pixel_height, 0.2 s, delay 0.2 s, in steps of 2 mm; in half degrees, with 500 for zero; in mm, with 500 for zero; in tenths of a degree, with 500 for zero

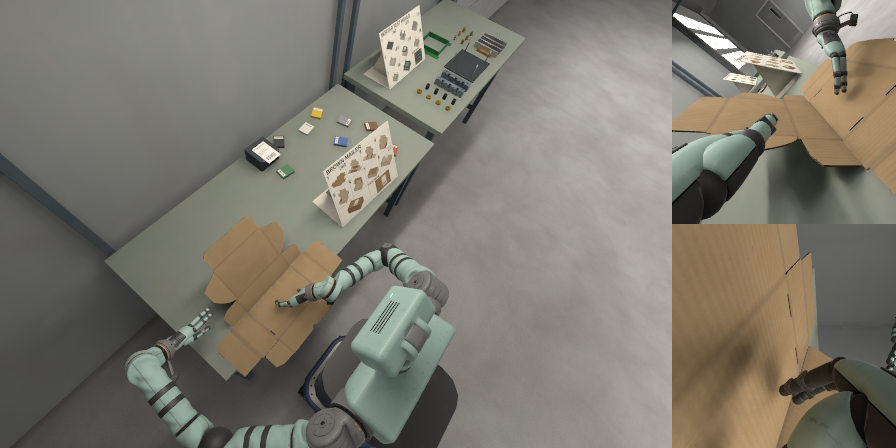R -43 1239 360, -44 76 47, -76 -4 -65, 79, tips 23 -5 105, 20 84 106, 3 89 105. L -336 1148 193, 9 97 22, -51 23 -83, 25, tips 47 -87 62, 22 -121 81, 4 -129 86. Base. Camera 2045, 10 87 48, 99 -11 0

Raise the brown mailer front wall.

R288292424500500500501t490495499i498505499m500500499 L191331470500500500501t500500500i500500501m500501500
